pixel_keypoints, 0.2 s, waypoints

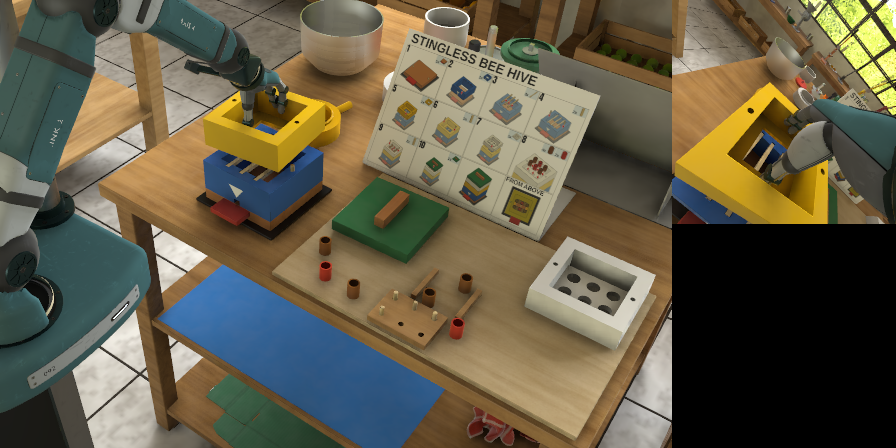R -144 -206 1548, -2 74 67, 51 -57 65, 87, tips 14 0 126, 21 105 124, 4 99 128. Base. Camera 1053, 4 -75 -66

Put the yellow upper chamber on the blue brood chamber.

R424259499409362497443319501t504455477i500502499m497540483 B469500500
